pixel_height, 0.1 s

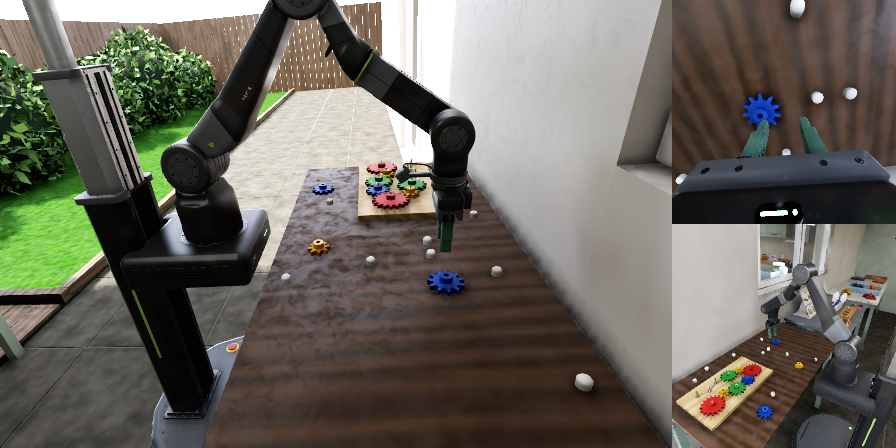R 194 406 678, -1 100 1, 13 0 99, 44. Base. Camera 490, -4 46 89, 100 8 0

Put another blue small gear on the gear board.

R447255068499504499500 B500500500
